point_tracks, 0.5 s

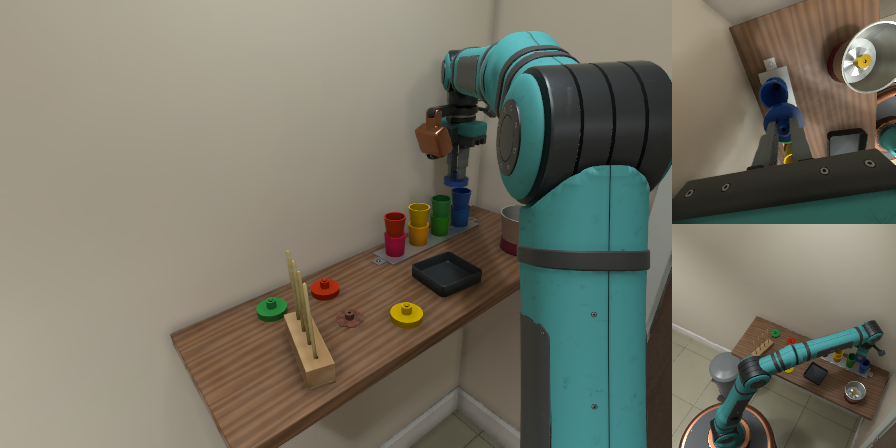R 283 -121 939, 5 91 42, 55 32 -77, 17. Base. Camera 458, -6 -90 -42
0: (459.6, 119.6, 0.888)
1: (449.6, 169.6, 0.953)
2: (461.8, 173.2, 0.925)
base: (0.000, 0.000, 0.000)

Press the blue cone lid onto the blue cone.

0: (465.4, 127.6, 0.922)
1: (456.4, 175.8, 0.984)
2: (466.9, 178.6, 0.961)
